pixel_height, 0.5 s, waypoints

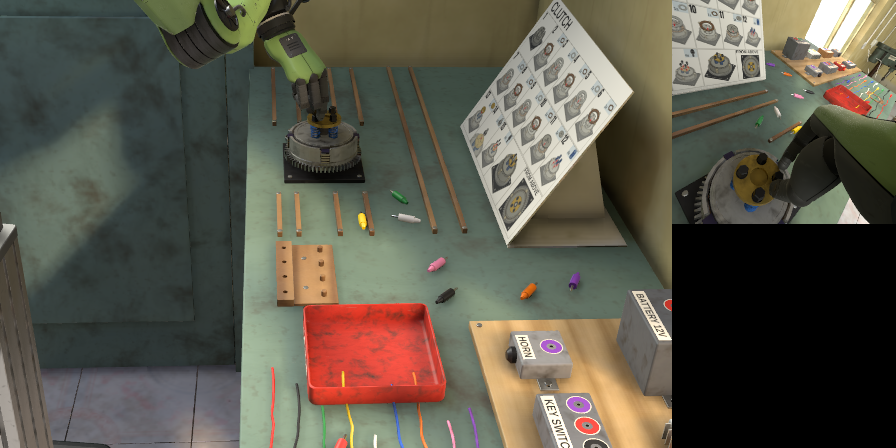R -15 700 1500, 16 98 8, 52 -2 -86, 6, tips 15 32 125, 15 62 126, 6 43 74, -10 40 66. Base. Camera 814, 2 53 85, 100 -3 0

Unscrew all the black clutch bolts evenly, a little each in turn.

R314113107510526489500t500501500i500500500m500500499r500501499 B500500500
